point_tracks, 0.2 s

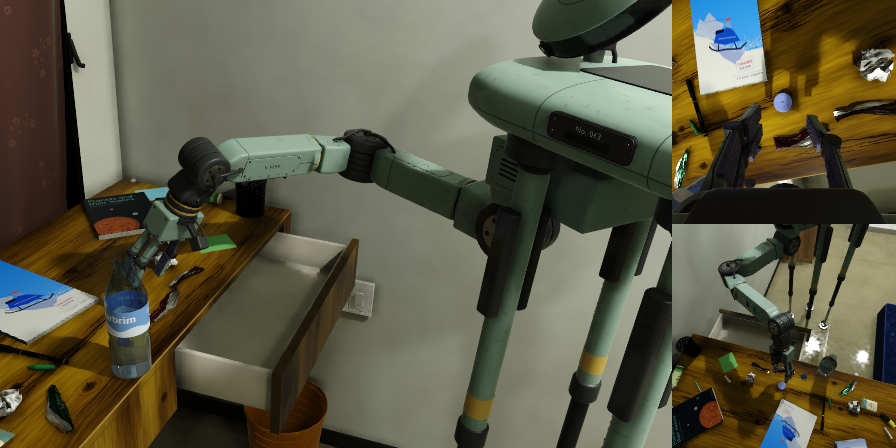R -351 85 1157, -52 77 38, 52 -8 85, 57. Camera 1432, 7 -90 -43
0: (172.8, 219.0, 1.111)
1: (129.2, 271.7, 1.124)
2: (161.6, 265.9, 1.190)

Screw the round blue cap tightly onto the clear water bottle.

0: (155.7, 220.1, 1.114)
1: (122.4, 279.1, 1.130)
2: (154.2, 268.5, 1.195)
